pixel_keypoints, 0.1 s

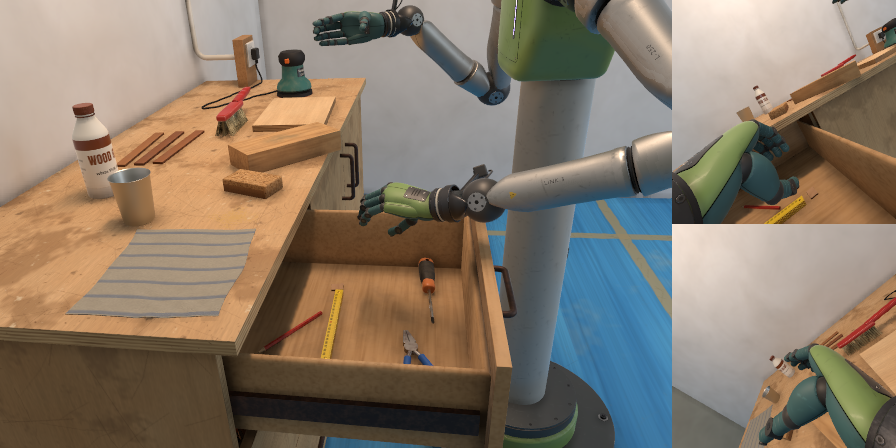R 9 -456 1251, -42 46 -78, -91 -17 39, 96, tips 15 -12 123, 21 106 124, 4 106 125, -13 107 122, -28 104 102. L 89 -4 1049, -41 55 73, 80 60 0, 39, tips 15 -20 124, 21 -74 125, 4 -74 125, -13 -75 122, -28 -77 109. Camera 646, -5 -89 -45

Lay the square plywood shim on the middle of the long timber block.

R523192500 L550444536540523519513502522t500500500m500500500l500500500
